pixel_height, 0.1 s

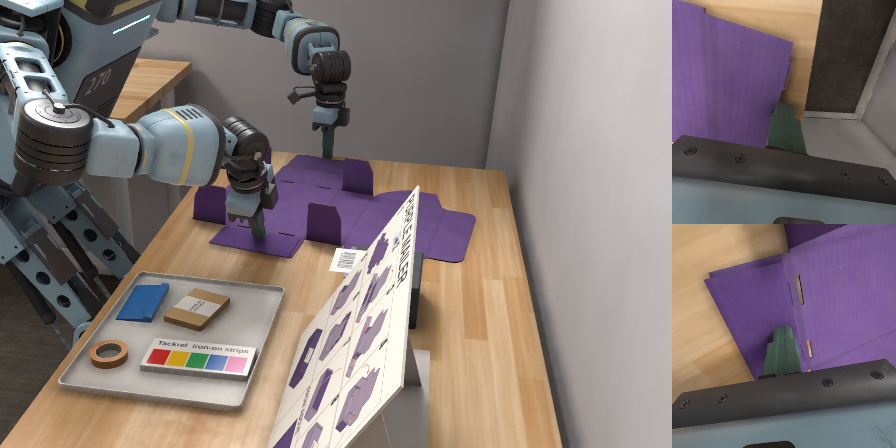R -115 637 1230, 10 94 32, 28 -33 90, 0. L 9 641 1648, 0 100 1, 28 -1 96, 0. Base. Camera 656, 2 45 89, 100 -4 0

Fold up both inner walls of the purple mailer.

R258231016500500500500 L326145039498500500500 B500500500
